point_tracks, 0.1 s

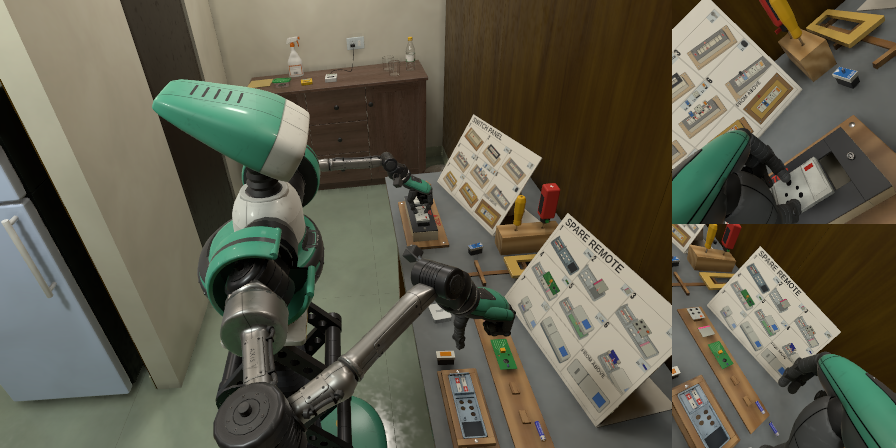R 264 202 862, 11 82 56, 90 -32 29, 66, tips 16 6 125, 23 87 126, 6 87 126, -10 40 66, -21 39 60. L 300 -49 1650, 12 82 56, -99 10 6, 11, tips 15 -28 124, 15 -63 125, 6 -44 74, -10 -40 66, -21 -39 59. Base. Camera 993, -10 -82 -56
0: (482.8, 284.3, 0.795)
1: (459.2, 342.2, 0.850)
2: (497.4, 324.2, 0.874)
3: (0.016, 0.006, 0.125)
4: (0.023, 0.087, 0.126)
5: (0.006, 0.087, 0.126)
6: (-0.010, 0.040, 0.066)
7: (-0.021, 0.039, 0.060)
10: (419.9, 179.4, 1.583)
11: (416.0, 209.6, 1.651)
12: (424.8, 208.7, 1.649)
13: (0.015, -0.028, 0.124)
14: (0.015, -0.063, 0.125)
15: (0.006, -0.044, 0.074)
16: (-0.010, -0.040, 0.066)
17: (-0.021, -0.039, 0.059)
base: (0.000, 0.000, 0.000)

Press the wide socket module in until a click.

0: (483.7, 283.2, 0.796)
1: (459.9, 341.2, 0.851)
2: (498.2, 323.2, 0.876)
10: (419.5, 182.6, 1.591)
11: (415.3, 212.6, 1.658)
12: (424.2, 211.8, 1.657)
13: (0.016, -0.029, 0.124)
14: (0.014, -0.068, 0.125)
15: (0.005, -0.043, 0.074)
